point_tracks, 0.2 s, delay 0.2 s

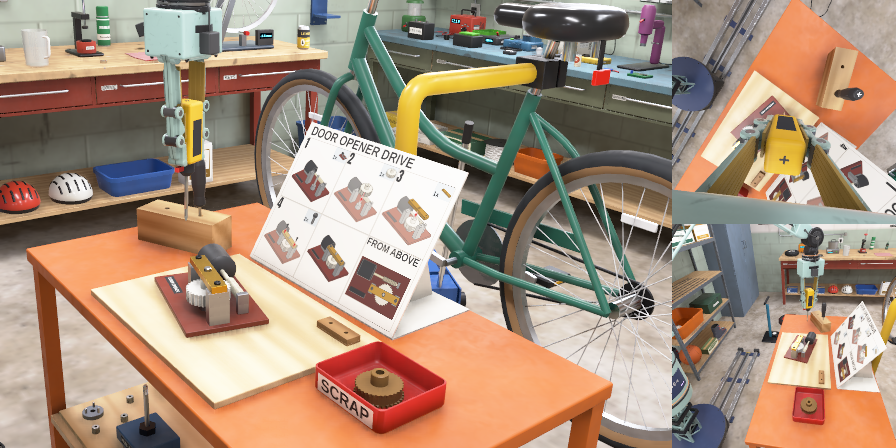R -264 -134 1385, -4 94 33, 41 -28 87, 41. Camera 1474, 4 -94 -35
0: (184.1, 79.2, 1.346)
1: (175.5, 150.9, 1.358)
2: (195.2, 144.0, 1.411)

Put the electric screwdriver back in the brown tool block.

0: (173.3, 69.8, 1.428)
1: (167.2, 137.0, 1.447)
2: (183.4, 131.4, 1.491)
